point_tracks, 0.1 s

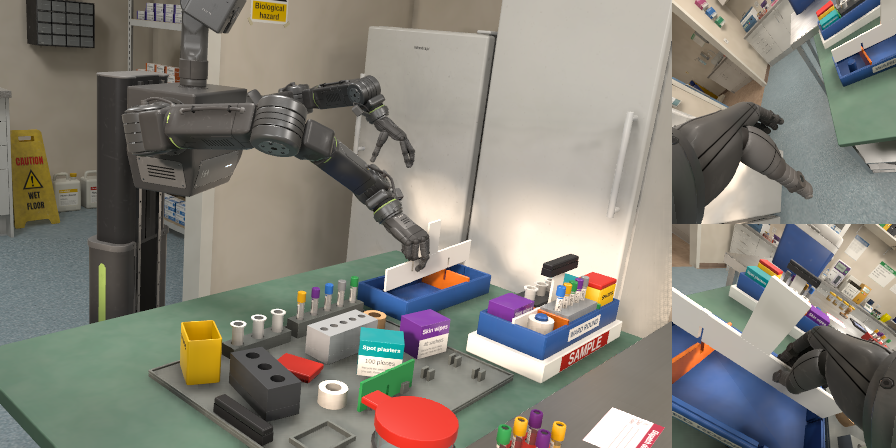R 175 87 1498, 15 94 31, 71 12 -70, 0, tips 12 33 103, 20 44 105, 5 44 106, -9 36 47, -18 36 43. L 147 -168 1873, -9 96 26, -95 -16 27, 81, tips 13 10 103, 18 -89 104, 3 -90 105, -11 -90 102, -24 -88 86. Base. Camera 552, 9 -96 -27
0: (410.4, 210.9, 1.461)
1: (413.1, 263.0, 1.505)
2: (420.5, 264.5, 1.491)
3: (0.012, 0.033, 0.103)
4: (0.020, 0.044, 0.105)
5: (0.005, 0.044, 0.106)
6: (-0.009, 0.036, 0.047)
7: (-0.018, 0.036, 0.043)
10: (394.9, 115.6, 1.842)
11: (371.8, 157.8, 1.887)
12: (408.2, 163.0, 1.860)
13: (0.013, 0.010, 0.103)
14: (0.018, -0.089, 0.104)
15: (0.003, -0.090, 0.105)
16: (-0.011, -0.090, 0.102)
17: (-0.024, -0.088, 0.086)
base: (0.000, 0.000, 0.000)

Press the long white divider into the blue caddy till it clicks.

0: (408.6, 211.0, 1.463)
1: (412.0, 262.8, 1.508)
2: (419.4, 264.2, 1.494)
3: (0.017, 0.067, 0.082)
4: (0.015, 0.023, 0.093)
5: (0.003, 0.024, 0.092)
6: (-0.009, 0.035, 0.047)
base: (0.000, 0.000, -0.001)
